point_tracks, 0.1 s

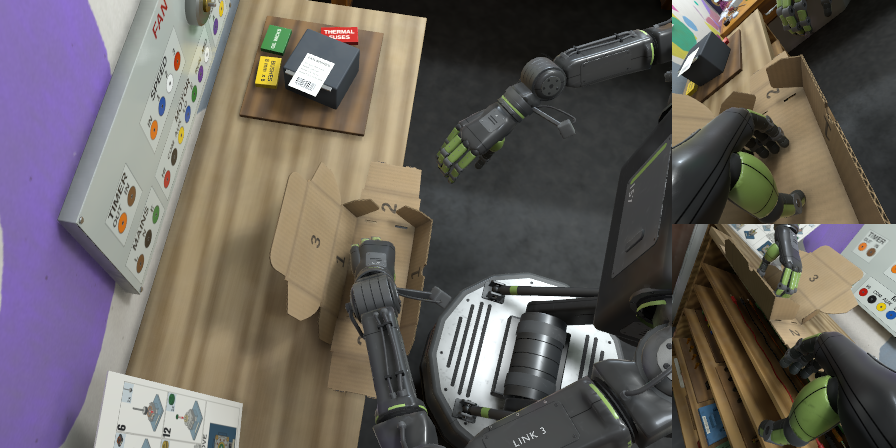R 257 -108 1314, -25 58 77, -79 33 -51, 66, tips 15 7 125, 21 87 125, 4 87 125, -12 88 121, -28 90 109. L 80 95 1218, 0 39 92, -6 92 -39, 53, tips 14 -13 123, 20 -81 125, 4 -81 125, -12 -82 122, -27 -84 109. Base. Camera 1973, 1 -39 -92
0: (491.3, 126.5, 1.221)
1: (479.6, 162.2, 1.336)
2: (449.5, 174.9, 1.292)
3: (0.015, 0.007, 0.125)
4: (0.021, 0.087, 0.125)
5: (0.004, 0.087, 0.125)
6: (-0.012, 0.088, 0.121)
7: (-0.028, 0.090, 0.109)
10: (383.2, 252.3, 1.107)
11: (377.9, 294.2, 1.204)
12: (379.2, 256.4, 1.232)
13: (0.014, -0.013, 0.123)
14: (0.020, -0.081, 0.125)
15: (0.004, -0.081, 0.125)
16: (-0.012, -0.082, 0.122)
17: (-0.027, -0.084, 0.109)
base: (0.000, 0.000, 0.000)

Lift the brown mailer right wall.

0: (506.5, 130.2, 1.244)
1: (491.4, 162.8, 1.361)
2: (464.0, 177.0, 1.315)
3: (0.015, 0.006, 0.125)
4: (0.021, 0.087, 0.126)
5: (0.004, 0.086, 0.125)
6: (-0.012, 0.089, 0.121)
7: (-0.028, 0.091, 0.109)
10: (384.0, 255.9, 1.116)
11: (379.1, 297.7, 1.212)
12: (380.6, 259.7, 1.241)
13: (0.015, -0.012, 0.124)
14: (0.021, -0.080, 0.125)
